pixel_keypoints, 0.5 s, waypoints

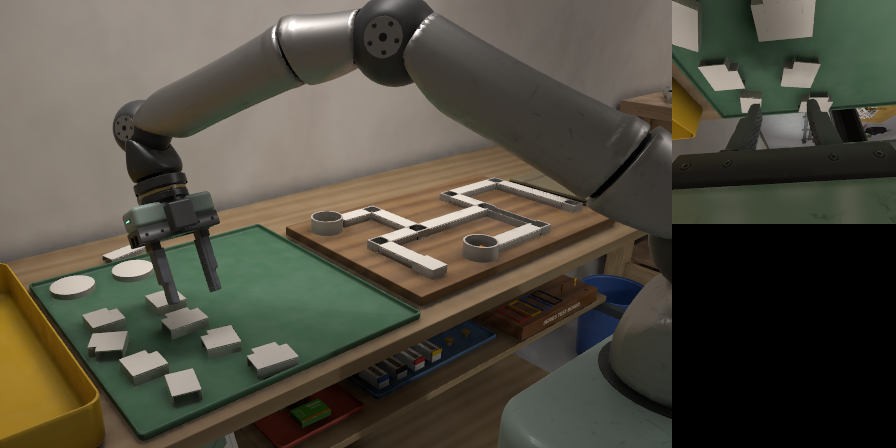R -189 86 826, 30 95 -3, 78 -23 58, 49. Camera 477, 1 -93 -37

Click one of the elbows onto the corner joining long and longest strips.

R268517462268664465320638466
